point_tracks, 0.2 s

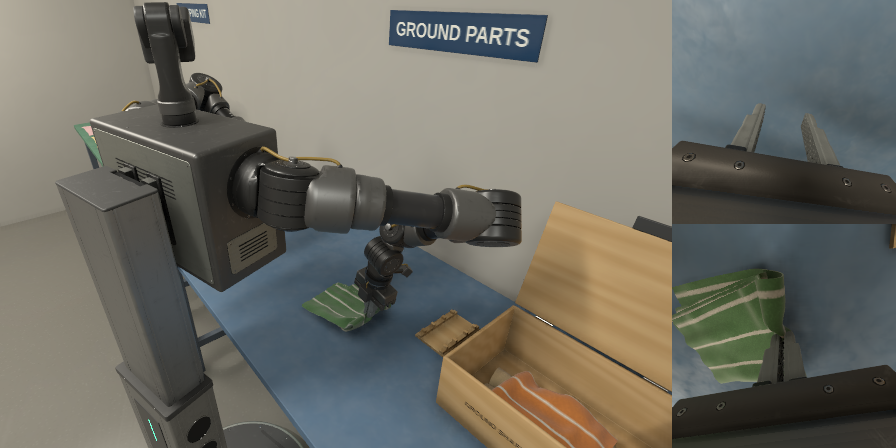R 91 236 1109, -11 77 63, 60 55 -58, 3. L -275 10 1346, 2 87 50, 62 -40 68, 45. Base. Camera 803, -1 -87 -49
0: (376.1, 279.9, 1.034)
1: (365.7, 307.3, 1.116)
2: (371.2, 313.2, 1.102)
10: (246.8, 193.0, 1.287)
11: (258.6, 222.0, 1.368)
12: (243.6, 230.0, 1.324)
base: (0.000, 0.000, 0.000)

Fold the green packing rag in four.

0: (381.4, 287.6, 1.027)
1: (370.2, 314.0, 1.110)
2: (374.9, 319.2, 1.098)
10: (246.7, 193.0, 1.287)
11: (258.6, 222.1, 1.369)
12: (243.6, 230.0, 1.325)
